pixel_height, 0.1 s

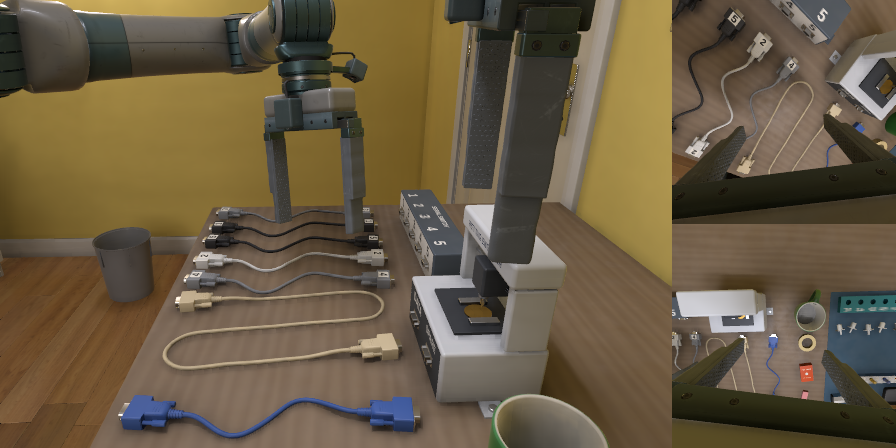R 115 126 331, 0 100 0, -13 0 -99, 128. L -26 253 604, 7 98 -20, 72 -19 -67, 128. Camera 373, 0 40 92, 100 0 0

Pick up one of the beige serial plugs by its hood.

R491201248500500500500 L319218128510524490500
